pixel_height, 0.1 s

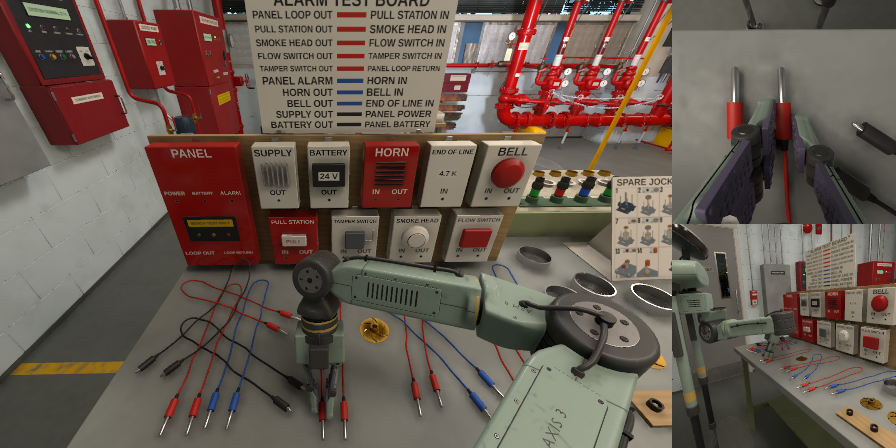R -26 544 257, 2 92 -39, -100 1 -2, 13. Base. Camera 569, 0 53 85, 100 0 0

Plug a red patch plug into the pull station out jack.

R320402021500500501487 B500500500
